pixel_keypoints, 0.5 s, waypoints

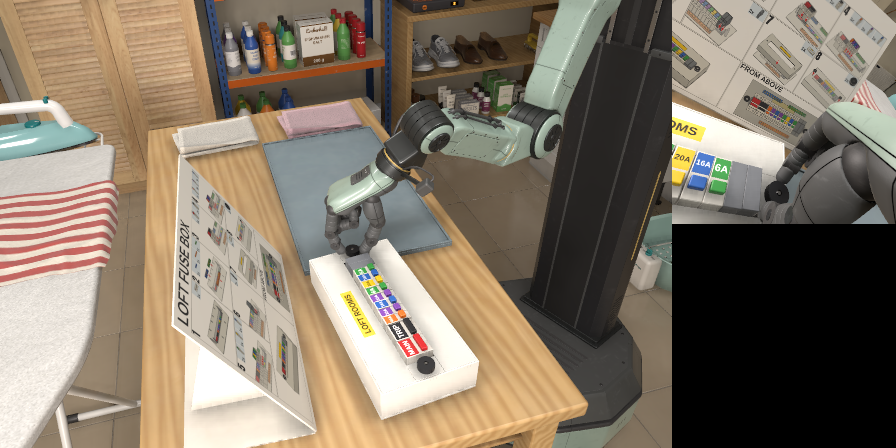R 30 40 1056, 1 82 58, -100 1 0, 13, tips 22 34 148, 21 77 150, 8 54 75, -13 51 67. Base. Camera 735, -5 -81 -59

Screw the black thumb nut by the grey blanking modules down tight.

R514434489525516492504520486t497495501i499505500m500499508r500497510 B500500500
